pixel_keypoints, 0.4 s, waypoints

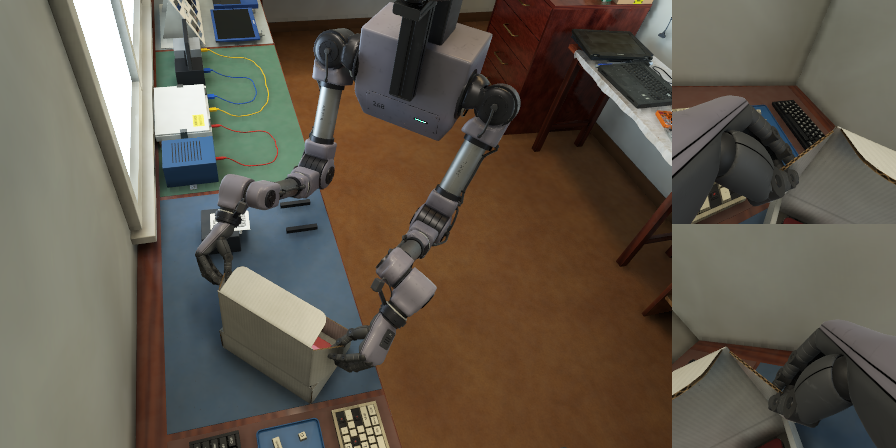R -271 135 1210, 33 95 2, -92 32 -24, 0, tips 15 37 125, 21 52 125, 5 51 125, -11 47 120, -28 48 110. L -1 281 1104, -83 32 46, 2 -81 59, 0, tips 16 -38 123, 21 -54 126, 5 -53 125, -11 -51 120, -28 -49 109. Base. Camera 1989, 7 -66 -75

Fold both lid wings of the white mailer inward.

R372513498393581498385586498t502517494i499491496m500494497r500501500l500500500 L543670503495682502495691506t501487495i499512495m500505498r500499500l500500500 B500500500
